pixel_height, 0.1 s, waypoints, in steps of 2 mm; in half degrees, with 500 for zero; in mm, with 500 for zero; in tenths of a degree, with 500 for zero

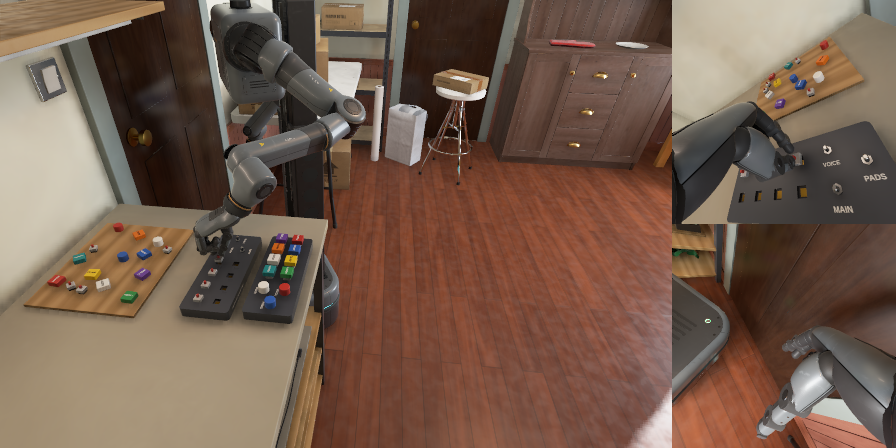R -395 900 1676, 23 97 8, -90 25 -35, 96, tips 17 -13 122, 29 106 123, 6 107 125, -18 107 121. L -282 604 736, -4 100 -2, 97 5 22, 0, tips 17 -36 123, 24 -54 125, 6 -44 75, -13 -40 66. Base. Camera 1468, 0 58 82, 100 -1 0

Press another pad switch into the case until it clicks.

R251173284 L216253427t500500501i500498500m500500501r500500501 B500500500
